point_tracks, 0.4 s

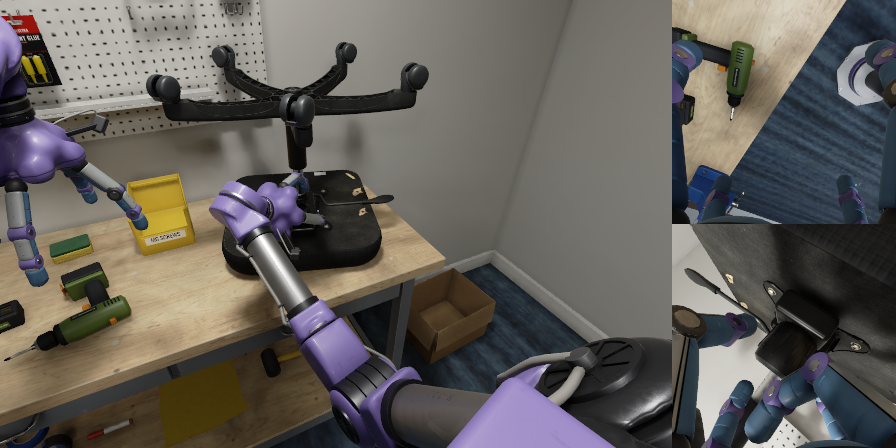R -95 -26 932, 32 1 95, -92 -22 32, 80, tips 0 -50 179, -26 0 113, 0 50 179, -65 0 179. L -437 9 593, 0 82 57, 98 -12 17, 195, tips 0 110 179, 110 0 179, 0 -110 179, -110 0 179. Camera 667, 0 -82 -57
0: (275.3, 210.8, 0.818)
1: (315.7, 216.9, 0.916)
2: (280.7, 208.6, 0.948)
3: (0.000, -0.050, 0.179)
4: (-0.026, 0.000, 0.113)
5: (0.000, 0.050, 0.179)
6: (-0.065, 0.000, 0.179)
10: (31.0, 160.7, 0.524)
11: (137.2, 220.5, 0.612)
12: (-9.4, 236.9, 0.575)
13: (0.000, 0.110, 0.179)
14: (0.110, 0.000, 0.179)
15: (0.000, -0.110, 0.179)
16: (-0.110, 0.000, 0.179)

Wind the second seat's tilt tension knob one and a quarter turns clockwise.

0: (301.2, 212.3, 0.813)
1: (319.1, 211.0, 0.939)
2: (279.8, 214.2, 0.926)
3: (0.000, -0.051, 0.179)
5: (0.001, 0.050, 0.178)
10: (31.2, 160.5, 0.524)
11: (137.5, 220.3, 0.612)
12: (-9.2, 236.7, 0.574)
